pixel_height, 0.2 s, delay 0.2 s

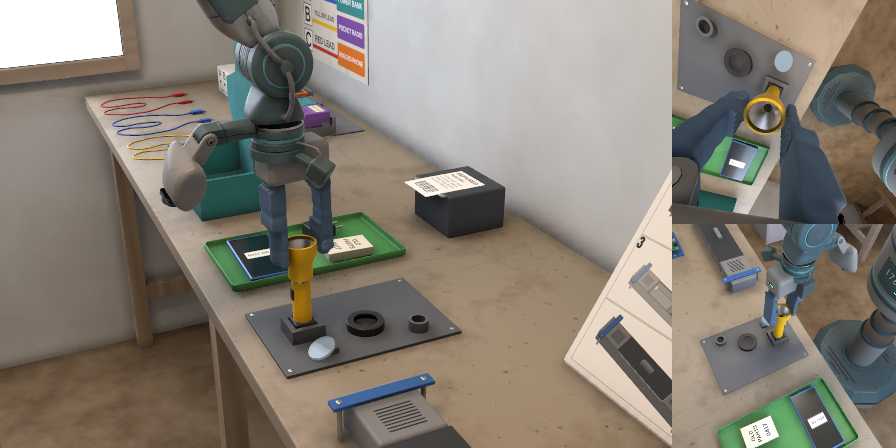R -77 460 945, 0 100 0, -86 0 -50, 44. Camera 590, -1 41 91, 100 2 0

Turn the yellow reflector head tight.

R284248128500602500494
